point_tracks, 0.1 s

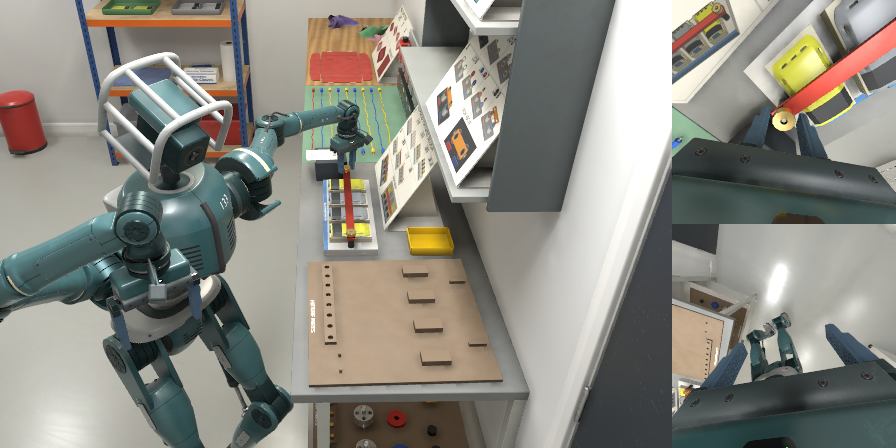R -283 164 986, -1 83 56, -80 33 -50, 110. L 36 -194 2084, -1 82 57, -78 35 -52, 37. Base. Camera 1094, 1 -83 -56
0: (148.3, 265.7, 0.918)
1: (197.2, 308.1, 1.018)
2: (121.3, 341.2, 0.953)
10: (346.2, 134.9, 2.016)
11: (339.0, 169.1, 2.069)
12: (351.9, 164.0, 2.099)
base: (0.000, 0.000, 0.000)

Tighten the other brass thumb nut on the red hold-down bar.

0: (148.3, 265.8, 0.918)
1: (197.2, 308.1, 1.018)
2: (121.3, 341.3, 0.953)
10: (346.4, 134.9, 2.016)
11: (342.2, 170.3, 2.063)
12: (348.9, 162.8, 2.106)
